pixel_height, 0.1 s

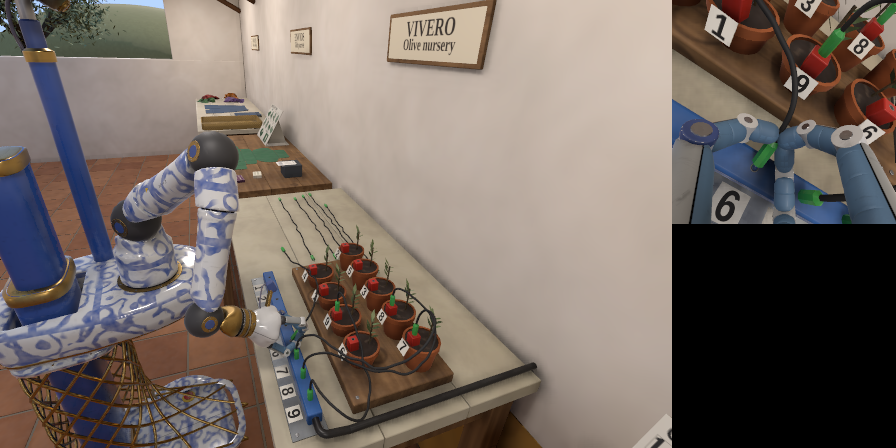R -62 617 645, 75 51 42, 49 1 -87, 2, tips 0 -14 133, 1 2 133, -9 6 132. Base. Camera 680, 1 45 89, 100 -3 0

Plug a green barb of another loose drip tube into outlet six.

R300331061500500500498t500514490i483489483m515491487 B500500500
